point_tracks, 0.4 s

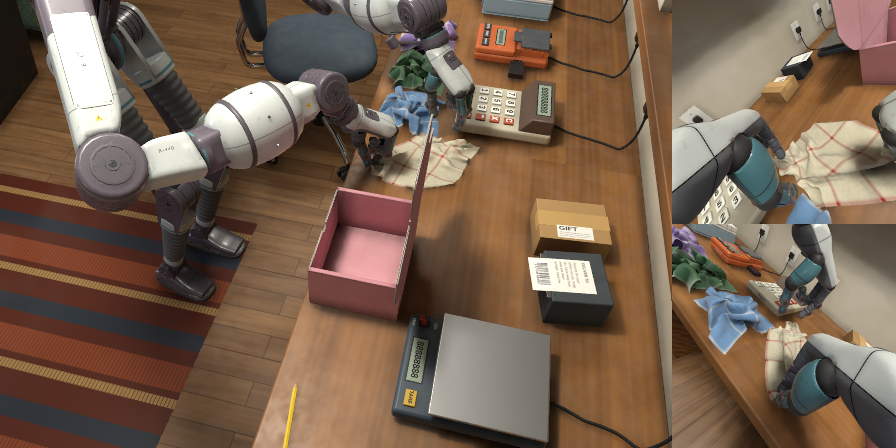R 85 -150 1428, 0 66 75, 99 -10 9, 0, tips 21 49 154, 25 67 156, 9 56 78. L 257 -249 1441, 0 67 74, -72 -51 46, 27, tips 21 -25 153, 22 -91 155, 8 -54 93. Base. Camera 1743, 0 -66 -75
0: (374.1, 117.6, 1.337)
1: (367.2, 158.6, 1.427)
2: (375.7, 157.8, 1.428)
3: (0.021, 0.049, 0.154)
4: (0.025, 0.067, 0.156)
5: (0.009, 0.056, 0.078)
10: (451.8, 73.0, 1.351)
11: (436.6, 112.3, 1.452)
12: (452.9, 121.0, 1.430)
13: (0.021, -0.025, 0.153)
14: (0.022, -0.091, 0.155)
15: (0.008, -0.054, 0.093)
base: (0.000, 0.000, 0.000)

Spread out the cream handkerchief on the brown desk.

0: (374.2, 110.3, 1.321)
1: (367.2, 152.2, 1.411)
2: (375.8, 151.4, 1.413)
3: (0.022, 0.063, 0.149)
4: (0.027, 0.053, 0.151)
10: (451.9, 72.9, 1.351)
11: (436.6, 112.2, 1.451)
12: (453.0, 120.9, 1.429)
13: (0.022, -0.025, 0.153)
15: (0.008, -0.054, 0.094)
